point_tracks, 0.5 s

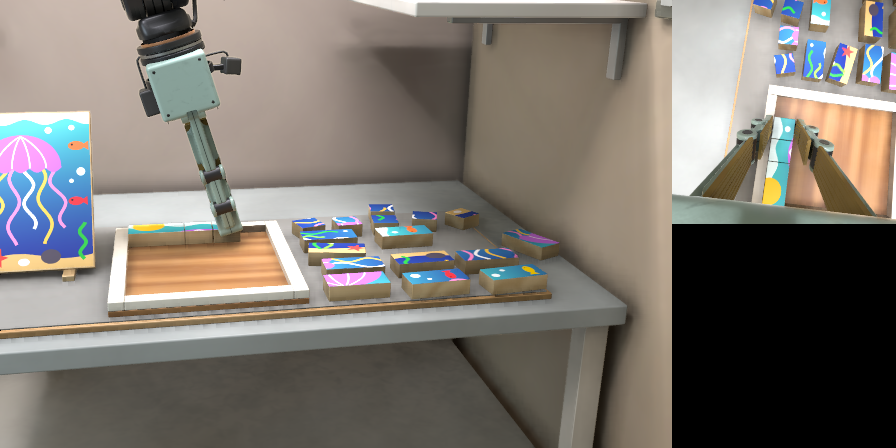R -164 -18 1219, 25 90 36, 21 31 -93, 44. Base. Camera 1164, 2 -95 -31
0: (199.1, 134.9, 1.176)
1: (222.3, 204.8, 1.248)
2: (226.1, 217.5, 1.189)
base: (0.000, 0.000, 0.000)

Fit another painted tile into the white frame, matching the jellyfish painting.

0: (227.6, 114.2, 1.144)
1: (255.0, 184.4, 1.221)
2: (261.8, 197.8, 1.155)
